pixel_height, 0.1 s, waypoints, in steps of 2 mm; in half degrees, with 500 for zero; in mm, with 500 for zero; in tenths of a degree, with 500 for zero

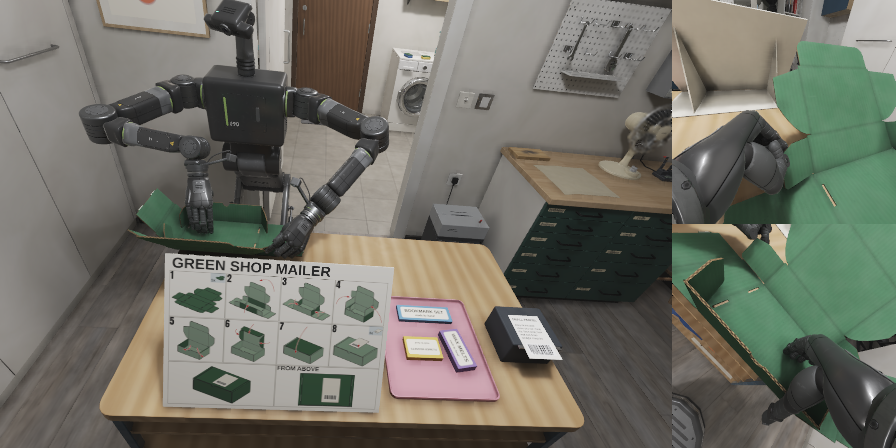R -340 678 862, -4 99 15, 27 15 -95, 94, tips 14 -8 124, 21 100 125, 4 100 126, -12 101 121, -28 100 105. L -122 658 711, -71 69 -14, 0 20 98, 0, tips 21 -44 81, 17 -48 125, 6 -44 74, -10 -40 67, -22 -38 59. Base. Camera 1564, 6 61 79, 99 -10 0

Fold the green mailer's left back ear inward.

R208219436506500501483t500504501i500500500m501488501r500500500l500501500 L254237466495503489500t499500500i500501500m500500500r500500501l500500500 B500500500
